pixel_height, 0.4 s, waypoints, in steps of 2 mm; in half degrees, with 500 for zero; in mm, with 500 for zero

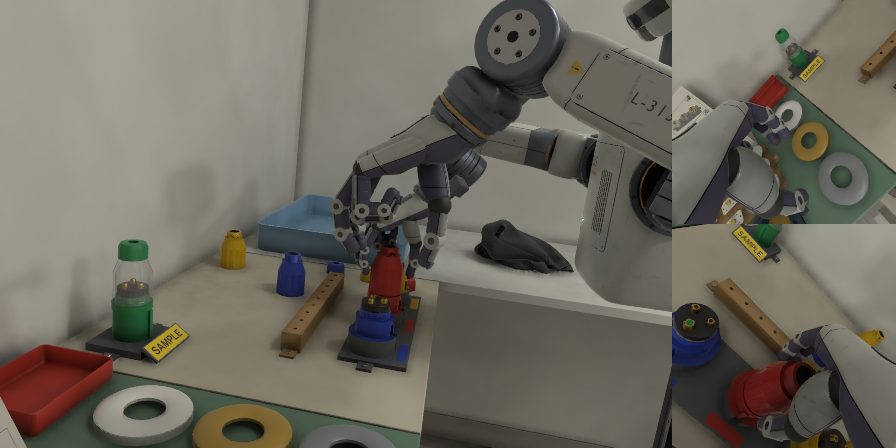R 118 282 958, 0 100 0, -100 0 1, 64, tips 15 7 124, 24 86 125, 6 86 126, -10 40 59, -22 39 54. L 68 139 548, 0 100 0, 89 0 -45, 60, tips 15 -10 124, 24 -84 125, 6 -84 125, -10 -40 66, -22 -39 59. Camera 1171, 2 21 98, 100 -9 0

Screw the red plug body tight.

R387267445500410500498t499501500i500499500m500500500r500500504l500500503 L389245516t500500500i500500500m500500500r500500500l500500500
